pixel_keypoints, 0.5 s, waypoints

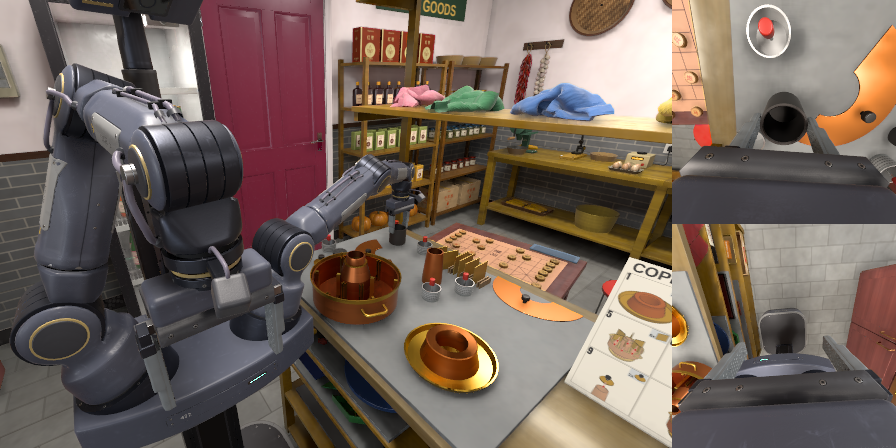R -121 156 362, 1 92 39, -79 24 -56, 110. L 244 14 1284, 1 92 39, -80 24 -55, 65. Base. Camera 1458, -1 -92 -40

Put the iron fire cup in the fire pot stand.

R372570497441671498325756498 L567444411557496417571489413 B500500500
